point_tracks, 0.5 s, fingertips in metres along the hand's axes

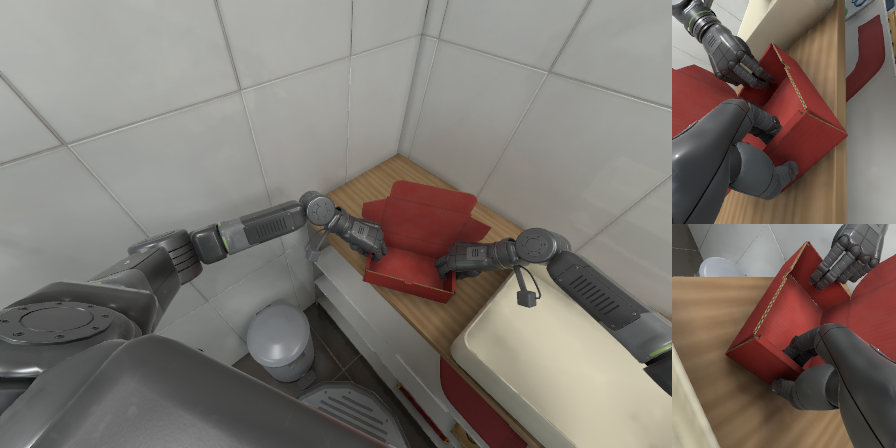R 304 135 684, 6 52 85, -95 -22 21, 5, tips 16 46 124, 23 66 125, 6 66 125, -10 44 56, -22 42 51. L 93 83 716, 23 46 86, -93 -17 34, 4, tips 16 -37 123, 23 -57 124, 7 -56 124, -10 -43 56, -22 -42 51. Base. Head 22 50. Camera 1449, 0 -64 -77
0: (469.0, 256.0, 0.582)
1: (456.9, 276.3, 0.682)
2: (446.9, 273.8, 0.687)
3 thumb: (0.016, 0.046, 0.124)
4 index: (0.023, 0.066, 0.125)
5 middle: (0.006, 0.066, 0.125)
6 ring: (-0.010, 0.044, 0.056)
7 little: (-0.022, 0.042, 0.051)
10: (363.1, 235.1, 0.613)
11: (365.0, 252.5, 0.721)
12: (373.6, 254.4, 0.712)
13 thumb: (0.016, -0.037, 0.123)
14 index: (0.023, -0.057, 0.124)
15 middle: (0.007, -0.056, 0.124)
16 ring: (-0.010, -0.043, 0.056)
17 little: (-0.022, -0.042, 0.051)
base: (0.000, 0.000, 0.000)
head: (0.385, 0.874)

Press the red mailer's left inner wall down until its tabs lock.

0: (467.4, 258.4, 0.588)
1: (455.0, 278.7, 0.687)
2: (446.9, 276.6, 0.692)
3 thumb: (0.019, 0.061, 0.117)
4 index: (0.023, 0.061, 0.123)
5 middle: (0.006, 0.062, 0.124)
6 ring: (-0.010, 0.043, 0.057)
10: (367.9, 228.7, 0.617)
11: (366.1, 251.4, 0.719)
12: (373.4, 252.9, 0.714)
13 thumb: (0.017, -0.050, 0.119)
14 index: (0.023, -0.055, 0.123)
15 middle: (0.005, -0.048, 0.120)
head: (0.387, 0.874)
